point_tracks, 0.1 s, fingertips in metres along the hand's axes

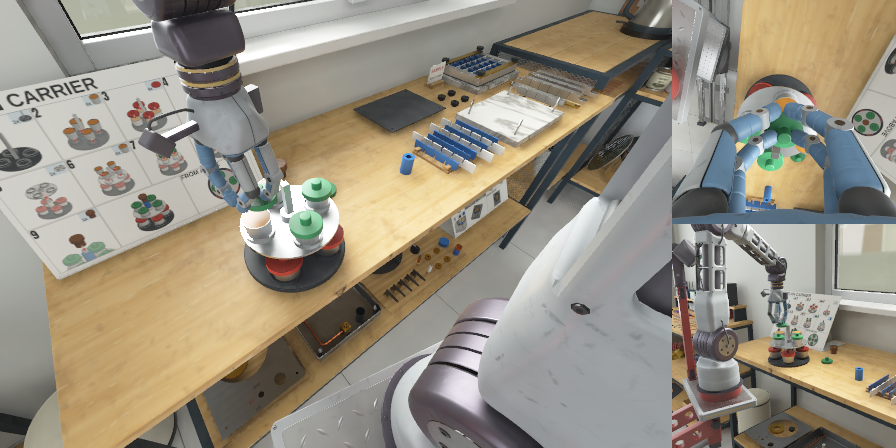R -127 -43 417, 0 67 74, -81 -44 40, 2, tips 19 -10 145, 18 8 145, -18 15 146, -18 -15 146. Base. Camera 462, 0 -67 -74
0: (221.8, 113.3, 0.327)
1: (251.5, 196.0, 0.412)
2: (241.1, 190.0, 0.421)
3 thumb: (0.019, -0.010, 0.145)
4 index: (0.018, 0.008, 0.145)
5 middle: (-0.018, 0.015, 0.146)
6 ring: (-0.018, -0.015, 0.146)
base: (0.000, 0.000, 0.000)

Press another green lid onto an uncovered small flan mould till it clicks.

0: (222.1, 113.7, 0.327)
1: (251.3, 196.0, 0.413)
2: (241.7, 190.4, 0.421)
3 thumb: (0.019, -0.007, 0.144)
4 index: (0.018, 0.005, 0.143)
5 middle: (-0.018, 0.006, 0.144)
6 ring: (-0.018, -0.007, 0.144)
